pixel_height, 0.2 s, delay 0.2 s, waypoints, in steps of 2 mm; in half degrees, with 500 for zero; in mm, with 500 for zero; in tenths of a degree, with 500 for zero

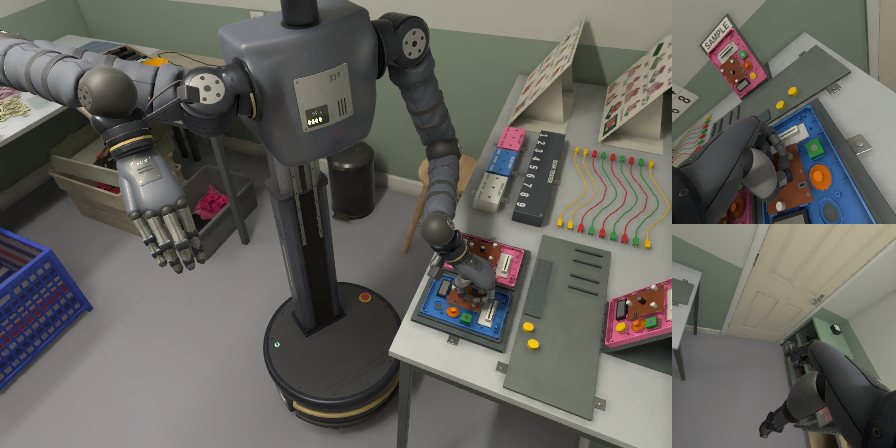R -267 475 503, 0 100 0, 51 0 -86, 96, tips 15 -12 123, 21 106 124, 4 106 125, -13 107 122, -28 104 102. L 261 911 679, -1 100 0, -94 -1 35, 0, tips 17 -40 106, 20 -50 107, 7 -45 65, -10 -42 58, -21 -41 52. Base. Camera 1740, -5 68 73, 100 7 0

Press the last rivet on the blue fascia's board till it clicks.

R183233633 L455285418500488500501t501496498i501503499m500500501r501500500l501500501 B500500500
